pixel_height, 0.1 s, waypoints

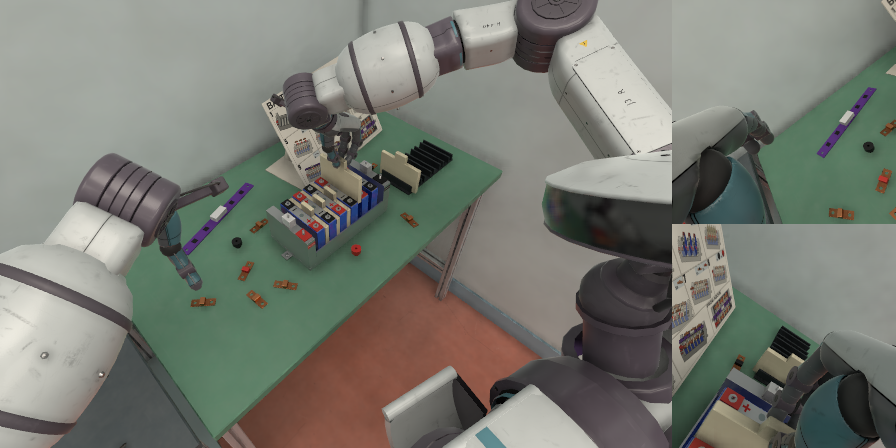R 1 633 781, 1 100 0, 72 -1 70, 7, tips 21 43 153, 34 70 155, 9 71 154. L -290 521 409, 0 100 1, 62 1 -79, 119, tips 21 36 139, 30 -151 139, 6 -151 140. Base. Camera 850, -1 75 66, 100 2 0

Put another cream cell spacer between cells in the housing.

R340163200500500500493t502517495i498491497m499493497 L172247329499500500500m500500499 B500500500
